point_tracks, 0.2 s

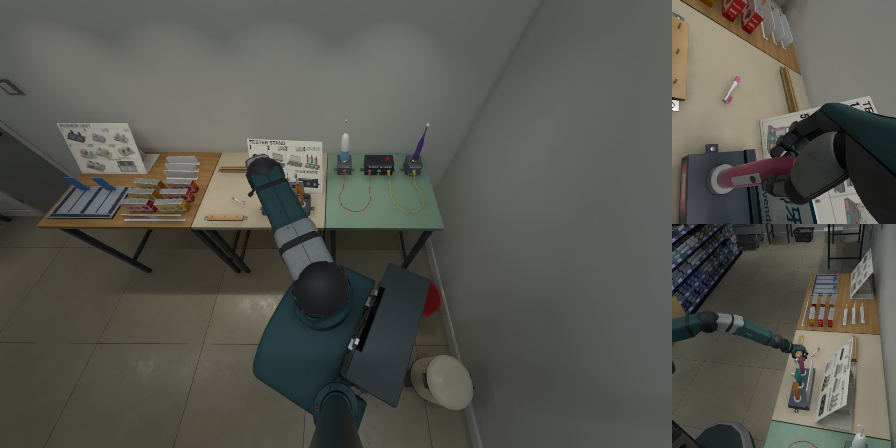R -375 -181 1163, 15 41 90, -68 -61 40, 21, tips 15 27 124, 24 62 125, 7 64 126. Base. Head -64 57. Camera 1055, 0 -54 -84
0: (251.6, 174.2, 1.055)
1: (265.0, 190.4, 1.155)
2: (260.6, 186.1, 1.171)
3: (0.015, 0.027, 0.124)
4: (0.024, 0.062, 0.125)
5: (0.007, 0.064, 0.126)
base: (0.000, 0.000, 0.000)
head: (-1.114, 1.002)

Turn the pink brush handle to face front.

0: (253.7, 172.5, 1.060)
1: (264.1, 189.7, 1.158)
2: (261.9, 186.6, 1.170)
3: (0.016, 0.034, 0.123)
4: (0.024, 0.059, 0.125)
5: (0.006, 0.060, 0.124)
